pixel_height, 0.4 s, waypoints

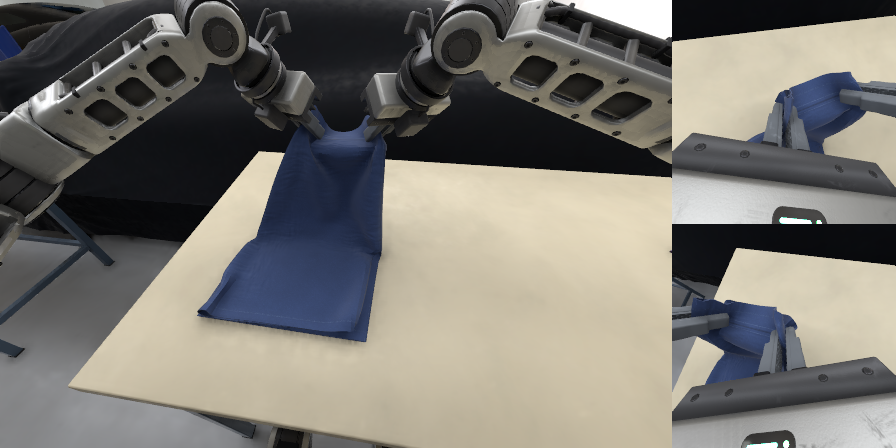R 69 170 422, -30 74 61, 92 7 38, 8. L -40 171 437, 45 74 50, 79 -7 -61, 7. Base. Head 6 43. Camera 576, 0 68 73, 100 0 0

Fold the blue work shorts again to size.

R373133410499500500498 L312129411499500500499 B500500500
